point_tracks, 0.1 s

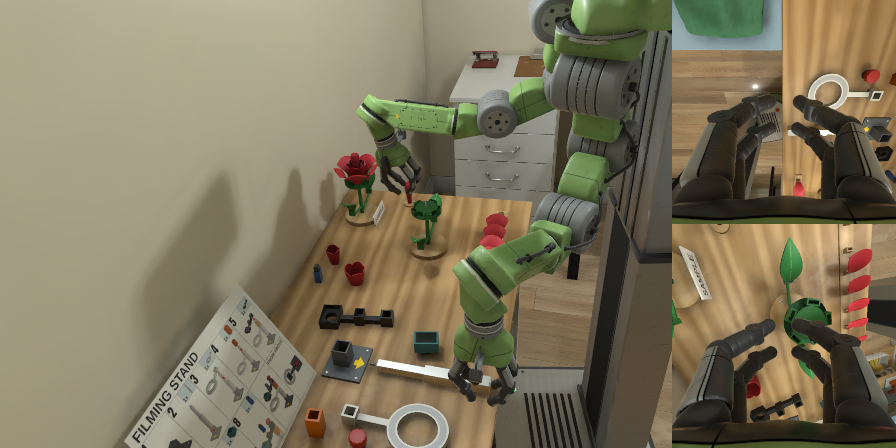R 197 -107 1673, 39 72 57, 81 3 -58, 17, tips 19 -17 146, 18 17 146, -18 17 146, -18 -17 146. L 254 284 1017, 14 81 56, -92 -10 37, 18, tips 18 17 146, 18 -17 147, -18 -17 147, -18 17 147. Base. Camera 1094, -14 -81 -56
0: (390.3, 151.6, 1.605)
1: (398.7, 185.3, 1.684)
2: (410.3, 185.2, 1.662)
3: (0.019, -0.017, 0.146)
4: (0.018, 0.017, 0.146)
5: (-0.018, 0.017, 0.146)
6: (-0.018, -0.017, 0.146)
10: (482.7, 338.7, 0.950)
11: (471.4, 385.5, 1.024)
12: (493.8, 390.0, 1.010)
13: (0.018, 0.017, 0.146)
14: (0.018, -0.017, 0.147)
15: (-0.018, -0.017, 0.147)
16: (-0.018, 0.017, 0.147)
base: (0.000, 0.000, 0.000)

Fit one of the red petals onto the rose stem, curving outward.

0: (401.6, 144.2, 1.642)
1: (409.3, 179.6, 1.714)
2: (418.8, 181.2, 1.686)
5: (-0.018, 0.016, 0.146)
10: (482.6, 338.6, 0.950)
11: (471.4, 385.6, 1.024)
12: (493.7, 390.0, 1.010)
